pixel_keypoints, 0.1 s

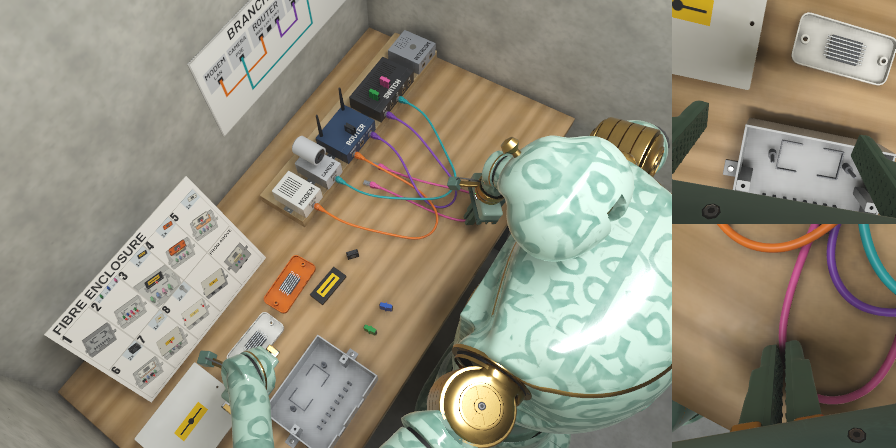R 323 -14 1410, -15 46 88, -10 -89 45, 5. L -166 310 1154, -10 29 95, 58 -76 30, 110. Base. Camera 1303, -11 -44 -89

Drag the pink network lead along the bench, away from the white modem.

R661437503644481503642471501 L414728500 B500500500
